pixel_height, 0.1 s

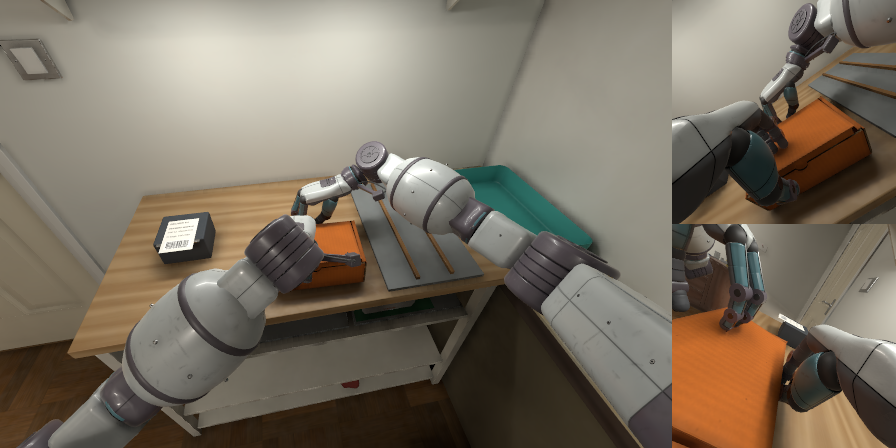R -79 551 597, -33 94 -13, -93 -34 -11, 0, tips 21 50 152, 30 64 154, 6 63 154. L -68 500 435, -2 98 19, 12 19 -97, 57, tips 21 -20 153, 30 -96 155, 6 -98 155. Base. Head -11 42. Camera 596, 0 67 74, 100 0 0

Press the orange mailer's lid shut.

R306227045t501502500i500498499m500500500 L305261090500500500499t500499500i500500500m500503500 B500500500 E499500
